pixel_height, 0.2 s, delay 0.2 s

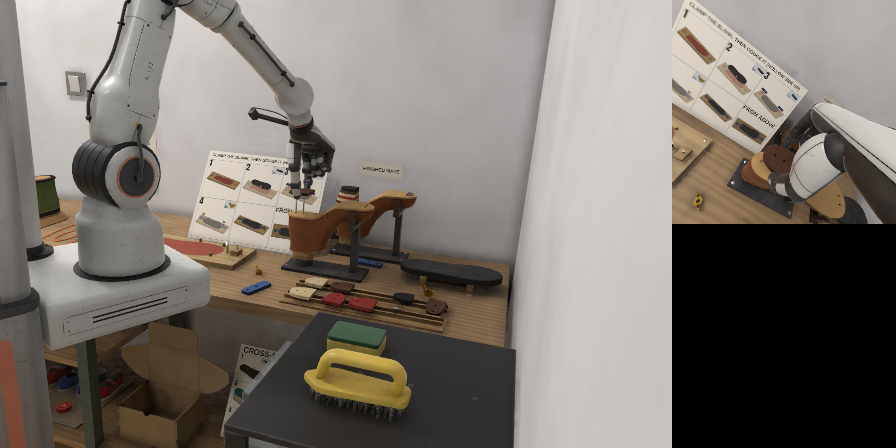R -75 347 1469, -1 100 -1, 32 1 95, 31, tips 21 31 176, 22 102 178, 9 64 89, -14 61 79, -31 60 72. Base. Camera 577, 1 29 96, 100 -5 0

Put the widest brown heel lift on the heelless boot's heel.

R301187231501500500485t501509498i501490498m500500500r500500500l501500500 B500500500
